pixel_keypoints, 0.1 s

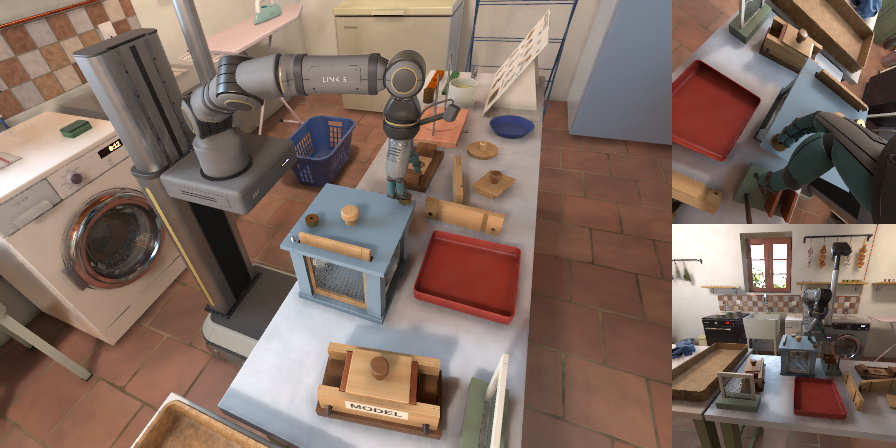R 149 -85 722, 42 33 85, -49 87 -10, 47, tips 13 8 105, 20 66 105, 5 68 104. Base. Camera 659, -10 -73 -67

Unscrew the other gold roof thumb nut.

R571398494565412523566462505t500500500i500507501m500506501 B500500500
